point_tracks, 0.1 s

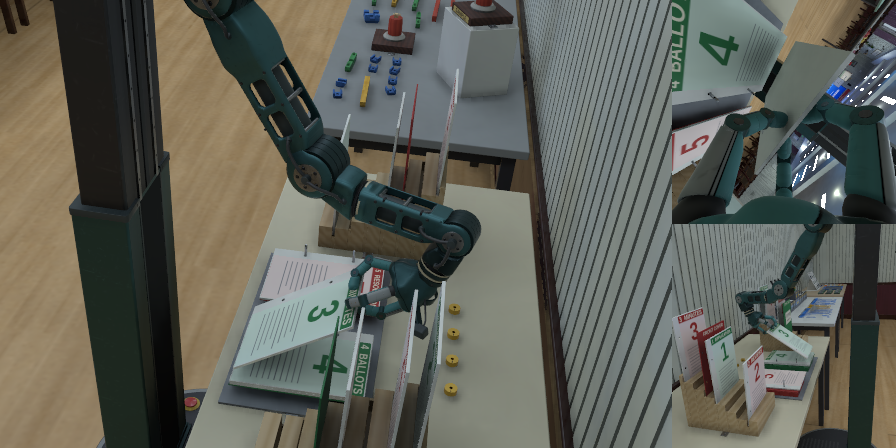R 27 138 1494, -89 29 34, -43 -78 -45, 21, tips 0 -3 145, 23 13 138, -23 13 138. Base. Camera 1900, 6 -82 -57
0: (411.8, 282.1, 1.452)
1: (354.7, 308.1, 1.503)
2: (345.2, 291.2, 1.484)
3: (0.000, -0.003, 0.145)
4: (0.023, 0.013, 0.138)
5: (-0.023, 0.013, 0.138)
base: (0.000, 0.000, 0.000)

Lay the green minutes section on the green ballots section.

0: (409.8, 289.3, 1.463)
1: (353.5, 315.0, 1.515)
2: (343.5, 297.5, 1.495)
3: (0.000, 0.015, 0.131)
4: (0.020, 0.012, 0.136)
5: (-0.019, 0.011, 0.136)
